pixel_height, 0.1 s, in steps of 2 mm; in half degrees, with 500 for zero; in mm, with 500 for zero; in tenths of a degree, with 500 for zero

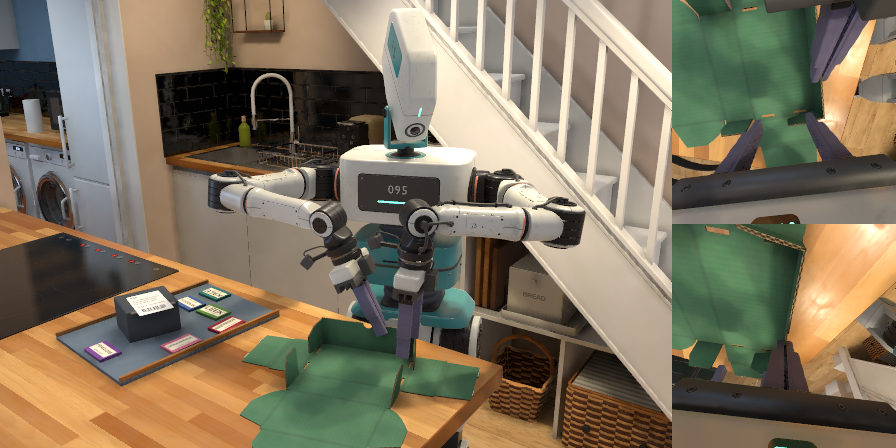R 80 621 1224, 41 90 -16, 34 1 94, 2. L 128 605 1134, -6 100 3, 34 -1 94, 74. Base. Camera 1608, -1 30 95, 100 2 0

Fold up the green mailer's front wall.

R380332489501499500498 L405339508499500501500 B500500500
